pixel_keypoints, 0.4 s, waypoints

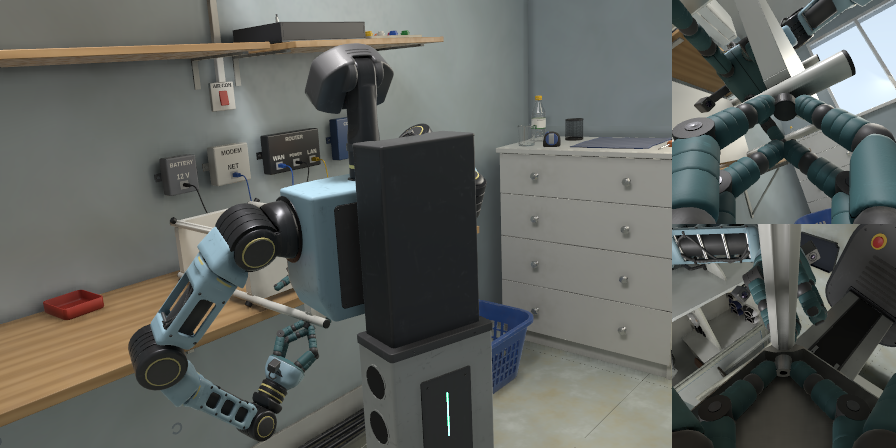R -61 189 1429, -14 84 -52, 59 50 64, 112, tips 19 -92 115, 19 92 115, -19 12 132, -19 -13 132. L -66 240 1415, 47 -80 37, 88 37 -31, 11, tips 19 14 130, 19 -13 130, -19 -5 127, -19 6 128. Base. Camera 1346, -8 -97 -23

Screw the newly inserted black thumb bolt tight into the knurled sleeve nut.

R481554501454605501490640501t500500500i500499501m500488496r500512496 L440726499466655507460650490t499486494i500521490m500512494r500488494 B500500500
